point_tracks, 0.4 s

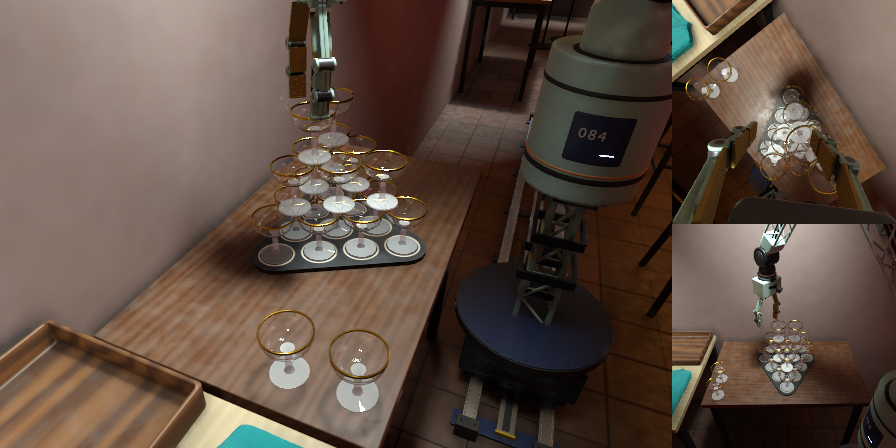R -50 -226 819, -6 83 56, -38 -53 76, 106. Base. Camera 647, 0 -82 -57
0: (308.6, 23.7, 0.752)
1: (319.4, 108.1, 0.771)
2: (295.7, 85.0, 0.867)
base: (0.000, 0.000, 0.000)

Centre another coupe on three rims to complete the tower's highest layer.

0: (298.0, 52.4, 0.680)
1: (307.1, 145.1, 0.698)
2: (290.9, 114.8, 0.797)
